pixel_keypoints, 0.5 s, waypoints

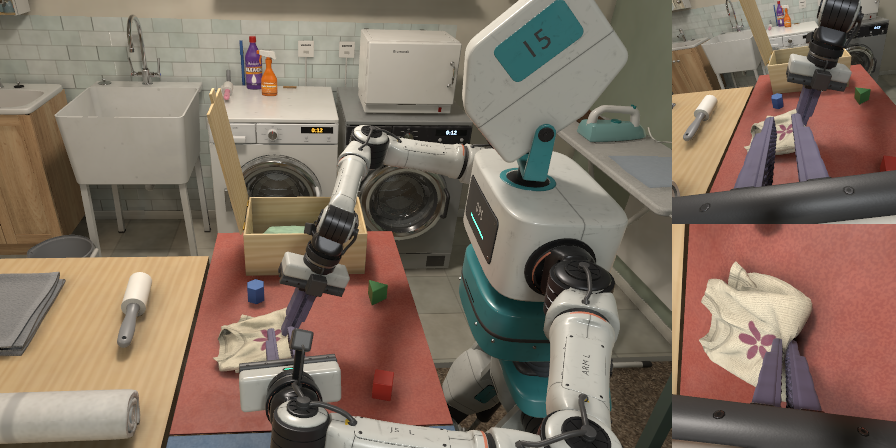R -95 215 1075, -37 83 41, 91 24 33, 6. L -86 179 824, -18 -21 96, 98 -6 17, 20. Base. Camera 773, 3 -87 -50

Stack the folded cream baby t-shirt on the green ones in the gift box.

R496491449442537422448547424 L452722500
